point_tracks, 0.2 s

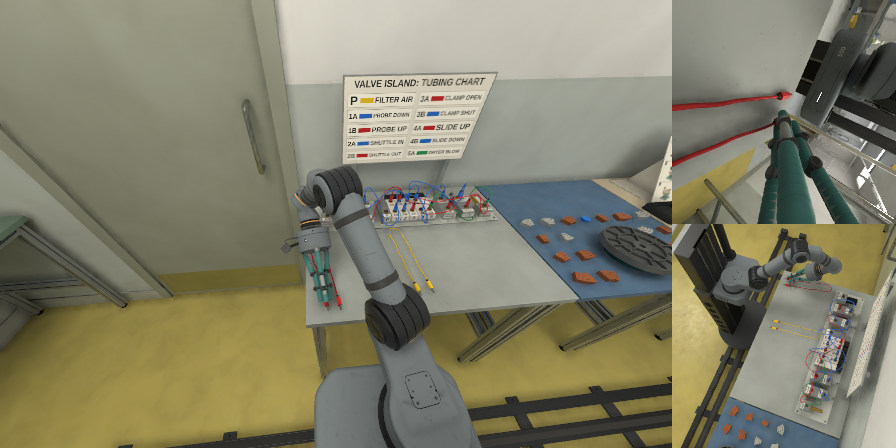R -32 211 651, 21 96 -16, 91 -25 -33, 14. Base. Head -5 44. Camera 635, 0 -72 -69
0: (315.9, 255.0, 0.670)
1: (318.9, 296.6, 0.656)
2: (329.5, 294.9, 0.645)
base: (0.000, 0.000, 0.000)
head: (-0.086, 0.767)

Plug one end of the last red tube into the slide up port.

0: (316.2, 244.4, 0.632)
1: (321.0, 287.5, 0.624)
2: (327.7, 286.6, 0.618)
